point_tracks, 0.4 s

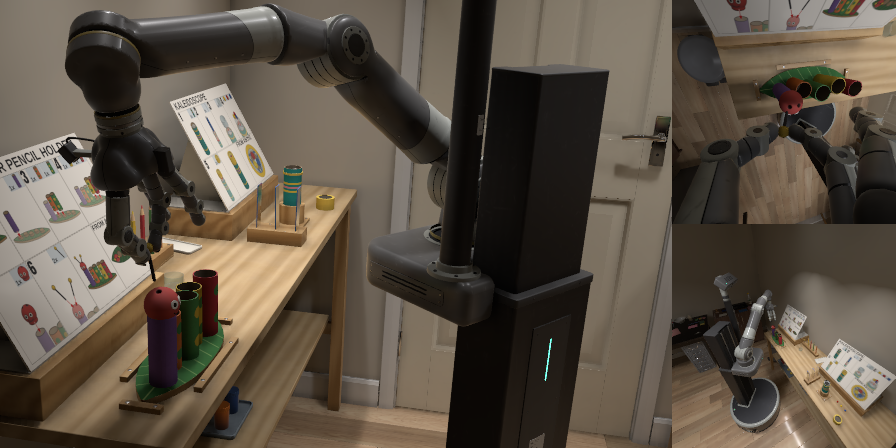R -269 27 1086, 7 87 49, 33 -49 81, 11, tips 0 -19 176, 30 94 177, 0 15 178, -30 94 176. Base. Camera 612, 4 -95 -29
0: (129.1, 166.2, 1.027)
1: (140.5, 247.8, 1.074)
2: (152.0, 236.8, 1.099)
3: (0.000, -0.019, 0.176)
4: (0.030, 0.094, 0.177)
5: (0.000, 0.015, 0.178)
6: (-0.030, 0.094, 0.176)
base: (0.000, 0.000, 0.000)

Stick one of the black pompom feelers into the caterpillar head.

0: (127.9, 172.7, 1.032)
1: (142.7, 250.9, 1.085)
2: (150.1, 243.4, 1.101)
3: (0.000, -0.013, 0.174)
5: (0.000, 0.005, 0.173)
